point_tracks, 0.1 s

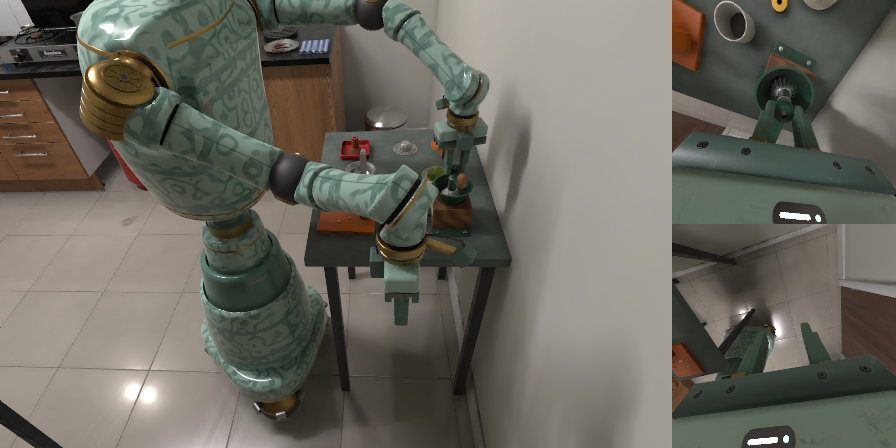R 103 127 675, 9 75 66, -11 66 -74, 46. L 293 -138 1041, 7 74 67, 99 -13 4, 25. Base. Camera 1546, -8 -74 -67
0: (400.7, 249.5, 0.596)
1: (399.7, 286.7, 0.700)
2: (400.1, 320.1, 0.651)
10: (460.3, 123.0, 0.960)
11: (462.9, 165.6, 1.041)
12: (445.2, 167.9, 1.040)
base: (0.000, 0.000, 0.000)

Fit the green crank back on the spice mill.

0: (400.5, 249.5, 0.596)
1: (399.6, 286.6, 0.700)
2: (399.9, 320.0, 0.650)
10: (460.3, 124.3, 0.961)
11: (458.1, 167.3, 1.042)
12: (450.2, 168.4, 1.041)
